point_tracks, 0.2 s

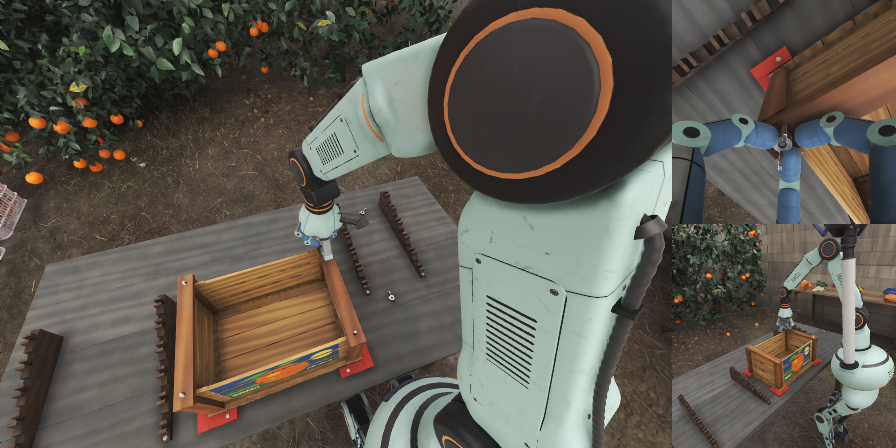R -33 52 645, 0 61 79, -70 57 -44, 14, tips 0 -14 132, 16 9 130, -8 10 132. Base. Head -18 52. Camera 721, 0 -62 -79
0: (319.1, 212.6, 0.550)
1: (326.5, 240.0, 0.652)
2: (316.4, 248.4, 0.637)
3: (0.000, -0.014, 0.132)
4: (0.016, 0.009, 0.130)
5: (-0.008, 0.010, 0.132)
base: (0.000, 0.000, 0.000)
head: (-0.322, 0.905)

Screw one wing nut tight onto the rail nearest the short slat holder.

0: (319.3, 212.2, 0.551)
1: (325.6, 242.6, 0.647)
2: (317.8, 244.9, 0.643)
3: (0.000, 0.004, 0.118)
4: (-0.005, -0.003, 0.112)
5: (0.012, -0.008, 0.109)
head: (-0.321, 0.905)
